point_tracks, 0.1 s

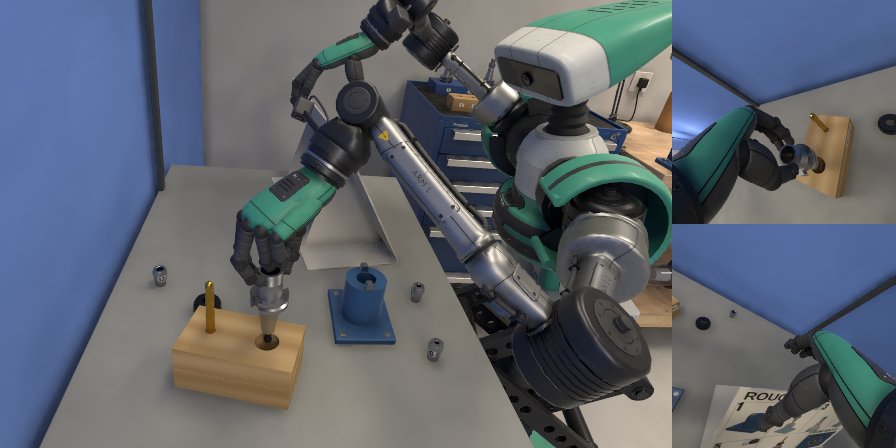R -9 -193 819, -11 86 50, -99 -14 2, 96, tips 15 -12 123, 21 106 124, 4 106 125, -13 107 122, -28 104 102. L -83 56 586, -11 86 49, 82 -20 53, 23, tips 15 -24 125, 25 -61 125, 7 -62 125, -10 -43 56, -22 -42 51. Base. Camera 1392, 11 -86 -50
0: (337.9, 37.4, 0.760)
1: (363.3, 115.5, 0.818)
2: (296.6, 106.3, 0.821)
3: (0.015, -0.012, 0.123)
4: (0.021, 0.106, 0.124)
5: (0.004, 0.106, 0.125)
6: (-0.013, 0.107, 0.122)
7: (-0.028, 0.104, 0.102)
10: (271.5, 180.4, 0.527)
11: (282.7, 264.3, 0.598)
12: (251.4, 273.2, 0.575)
13: (0.015, -0.024, 0.125)
14: (0.025, -0.061, 0.125)
15: (0.007, -0.062, 0.125)
16: (-0.010, -0.043, 0.056)
17: (-0.022, -0.042, 0.051)
base: (0.000, 0.000, 0.000)

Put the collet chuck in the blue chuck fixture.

0: (338.3, 37.3, 0.760)
1: (363.6, 115.4, 0.818)
2: (297.0, 106.1, 0.821)
10: (272.1, 178.5, 0.526)
11: (278.0, 264.2, 0.593)
12: (257.5, 270.0, 0.578)
13: (0.018, -0.051, 0.117)
14: (0.022, -0.049, 0.121)
15: (0.006, -0.050, 0.120)
16: (-0.011, -0.043, 0.056)
17: (-0.022, -0.042, 0.050)
